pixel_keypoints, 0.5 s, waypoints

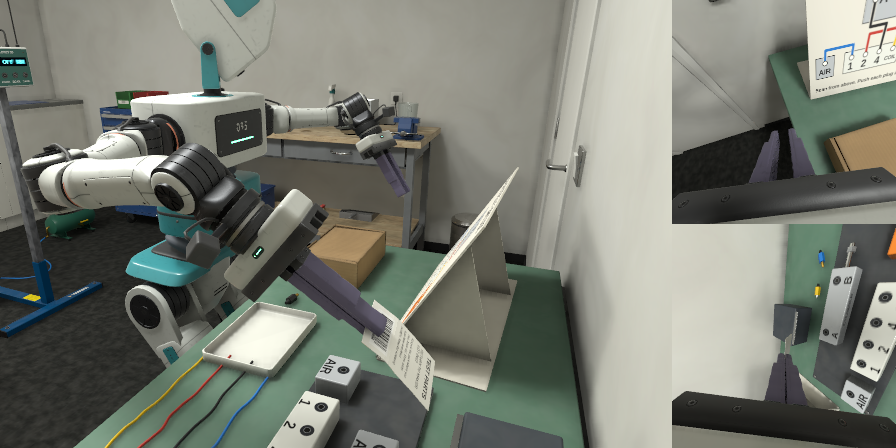R 41 114 524, 77 63 10, -57 62 54, 0. L 178 -90 1240, 49 87 -1, -53 28 -80, 18. Base. Camera 479, 0 -94 -33

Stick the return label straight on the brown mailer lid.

R458466696520511789509527779 L543391500 B500500500
